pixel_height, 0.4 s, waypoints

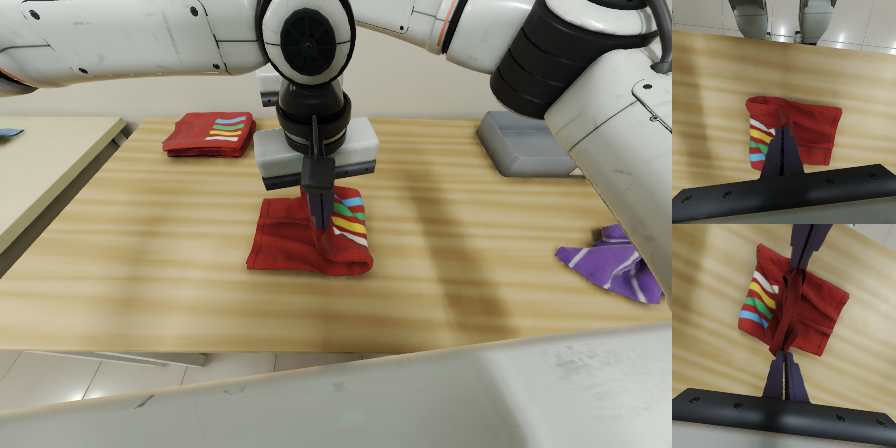R -62 307 389, -4 100 -5, -97 -5 -23, 4. L -24 306 229, -2 100 8, -97 0 -23, 2. Base. Head -7 54. Camera 433, 0 81 58, 100 0 0

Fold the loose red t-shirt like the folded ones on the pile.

R306157126500500500502 L321218127500500500498 B500500515 E501500
